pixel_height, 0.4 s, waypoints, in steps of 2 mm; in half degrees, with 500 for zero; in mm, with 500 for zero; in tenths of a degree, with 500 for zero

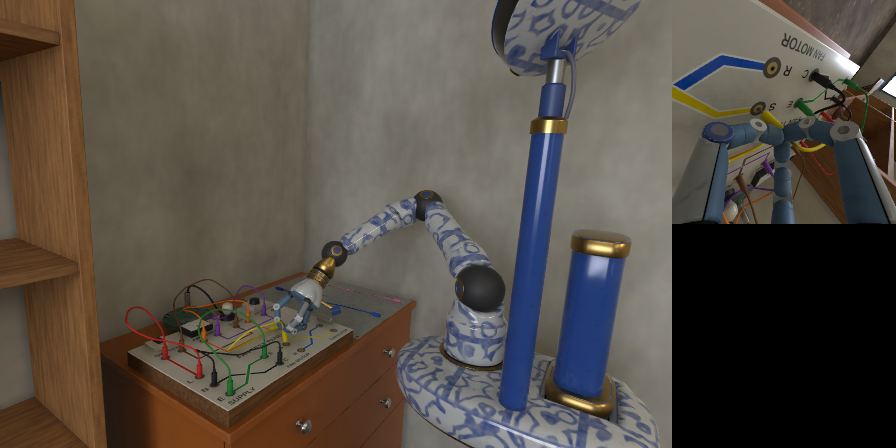R -119 457 950, -50 70 -51, -49 -72 -50, 1, tips 0 -9 130, 9 2 133, -8 2 133. Base. Camera 1439, 1 18 98, 100 -4 0

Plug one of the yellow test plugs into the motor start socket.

R285330489501500500499t500506496i485494488m515494488 B500500500
